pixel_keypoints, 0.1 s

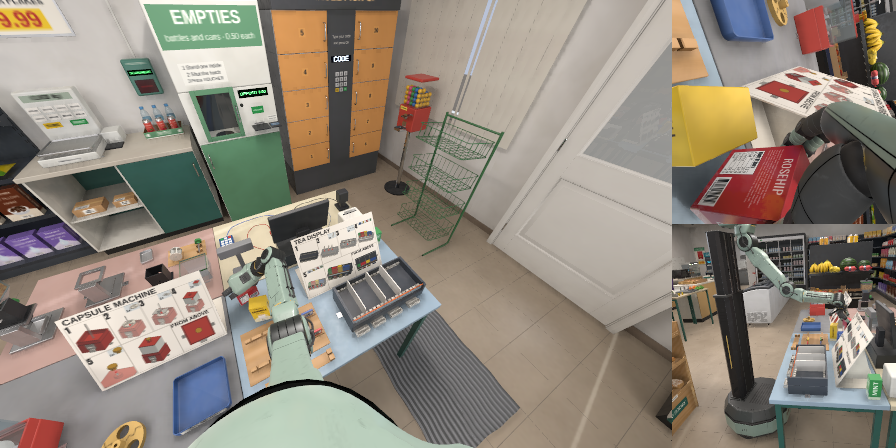R -398 268 968, -38 31 87, -75 46 -48, 83, tips 20 5 149, 31 107 150, 8 107 149, -13 49 74. Base. Head -21 43. Camera 975, 0 -73 -68

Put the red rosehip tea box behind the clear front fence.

R407586492416581489397599496t500526499i499486500m500486498r500500498
